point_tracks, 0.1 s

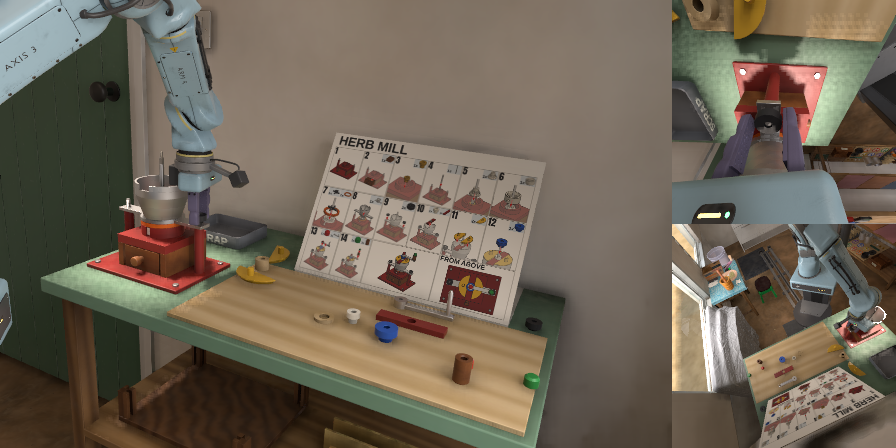R -255 -12 993, -7 95 29, -18 28 -94, 34. Base. Camera 429, 7 -95 -30
0: (193.9, 150.8, 0.957)
1: (200.6, 212.4, 1.018)
2: (188.1, 220.3, 0.967)
base: (0.000, 0.000, 0.000)

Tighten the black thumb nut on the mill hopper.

0: (197.4, 151.0, 0.958)
1: (198.1, 212.2, 1.018)
2: (198.0, 220.9, 0.968)
